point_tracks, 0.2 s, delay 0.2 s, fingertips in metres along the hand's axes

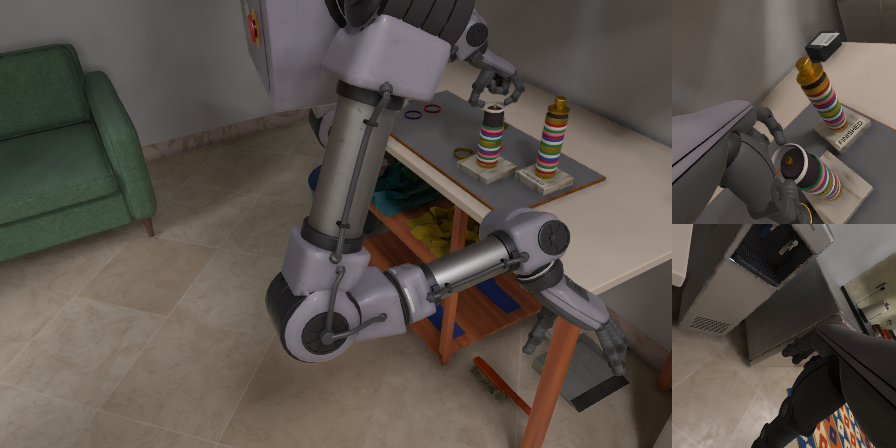R 356 195 830, 2 92 38, 97 7 -21, 96, tips 15 -12 123, 26 105 124, 5 106 125, -16 106 122, -40 102 103. L 351 -263 1219, 4 80 60, -96 19 -20, 26, tips 15 -18 109, 23 -74 109, 5 -44 67, -12 -41 60, -27 -38 55. Base. Camera 1363, -4 -80 -59
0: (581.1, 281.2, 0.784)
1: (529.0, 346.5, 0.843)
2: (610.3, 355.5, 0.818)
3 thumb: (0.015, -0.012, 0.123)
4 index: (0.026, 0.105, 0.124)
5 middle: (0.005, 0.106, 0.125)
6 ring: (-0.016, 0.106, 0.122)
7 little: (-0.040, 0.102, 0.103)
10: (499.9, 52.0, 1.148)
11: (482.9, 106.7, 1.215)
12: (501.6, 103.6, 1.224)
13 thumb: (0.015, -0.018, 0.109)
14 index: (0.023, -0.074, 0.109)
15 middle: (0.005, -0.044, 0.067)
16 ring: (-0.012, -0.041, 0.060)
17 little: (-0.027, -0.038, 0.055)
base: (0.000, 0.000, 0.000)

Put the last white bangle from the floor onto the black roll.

0: (581.0, 281.2, 0.785)
1: (528.9, 346.5, 0.843)
2: (610.2, 355.4, 0.818)
10: (497.2, 57.2, 1.166)
11: (486.5, 112.5, 1.222)
12: (499.2, 110.5, 1.229)
13 thumb: (0.016, -0.021, 0.108)
14 index: (0.024, -0.072, 0.108)
15 middle: (0.005, -0.044, 0.068)
16 ring: (-0.011, -0.041, 0.060)
17 little: (-0.027, -0.039, 0.054)
